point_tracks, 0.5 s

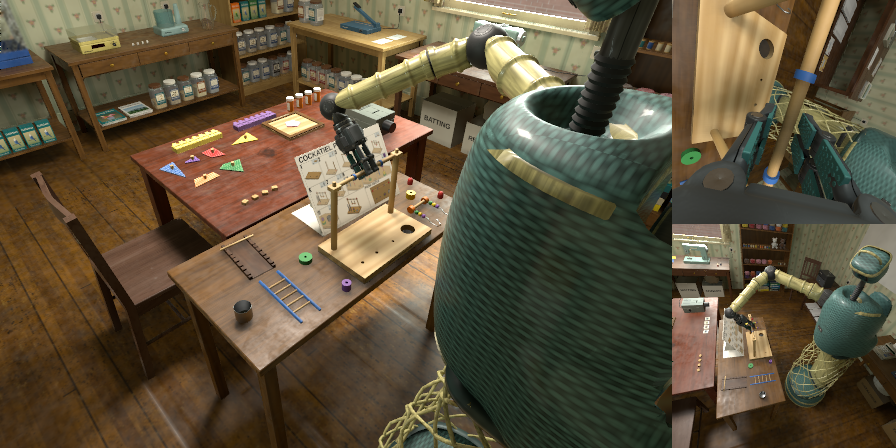R 100 -175 1358, 48 88 7, 51 -22 -83, 32. Base. Camera 977, 0 -79 -62
0: (348.2, 136.3, 1.350)
1: (361.2, 171.7, 1.380)
2: (370.5, 166.5, 1.336)
base: (0.000, 0.000, 0.000)

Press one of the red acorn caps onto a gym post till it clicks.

0: (345.6, 128.8, 1.348)
1: (358.3, 164.5, 1.379)
2: (367.5, 159.3, 1.335)
